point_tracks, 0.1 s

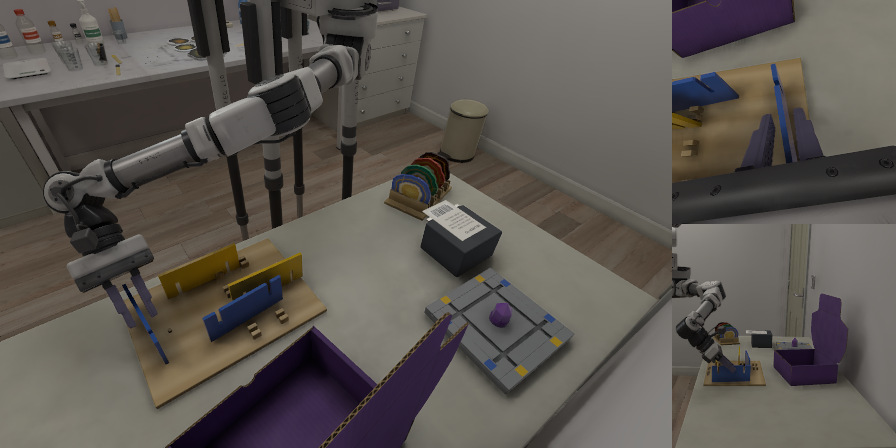R -320 150 607, 45 89 4, -76 41 -51, 23. Base. Camera 587, 3 -75 -66
0: (105.1, 249.4, 0.602)
1: (153.1, 307.6, 0.618)
2: (126.2, 321.5, 0.596)
base: (0.000, 0.000, 0.000)

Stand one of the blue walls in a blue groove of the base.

0: (105.1, 249.3, 0.602)
1: (146.0, 311.1, 0.612)
2: (133.5, 317.6, 0.601)
